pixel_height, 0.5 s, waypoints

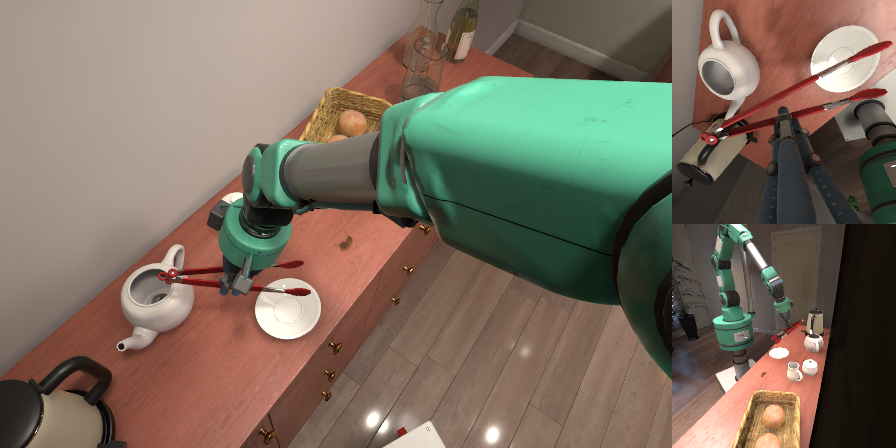R -145 733 349, -33 94 -9, 73 31 60, 9. Camera 930, 5 83 56, 100 -6 0

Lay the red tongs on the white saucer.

R272305084509506461497
